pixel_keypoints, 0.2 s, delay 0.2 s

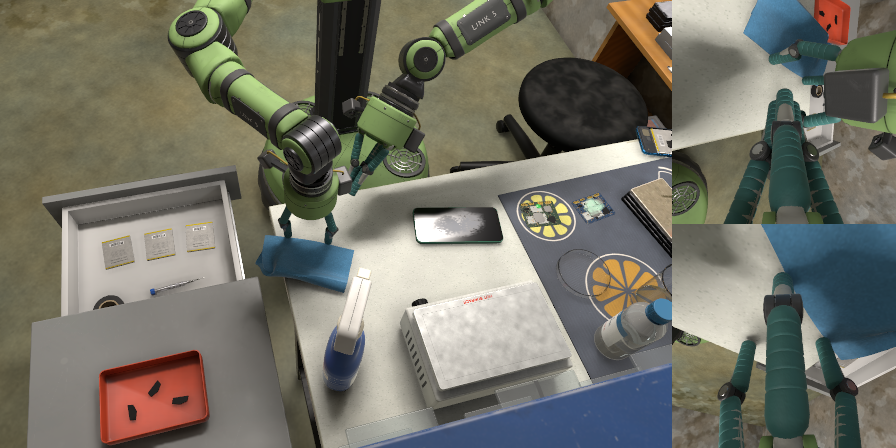R -45 3 905, -5 48 88, -15 86 -48, 67. L 25 -61 865, -47 85 24, -35 7 -93, 2. Camera 1051, 5 -51 -86

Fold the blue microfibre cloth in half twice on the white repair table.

R472461463475496460469542472 L550347500512444503515444497
